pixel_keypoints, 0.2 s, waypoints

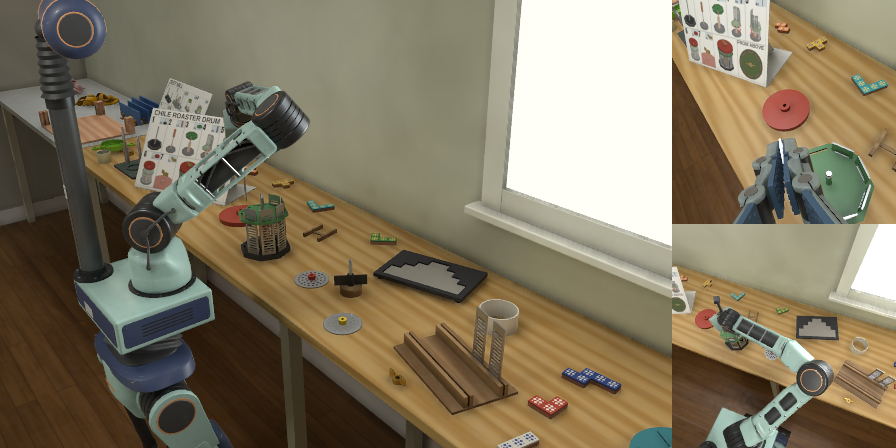R -270 -215 1979, -13 35 93, 98 -11 18, 2. Base. Camera 1809, -2 -91 -42

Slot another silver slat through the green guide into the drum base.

R404370510400400509404399509 B500500500
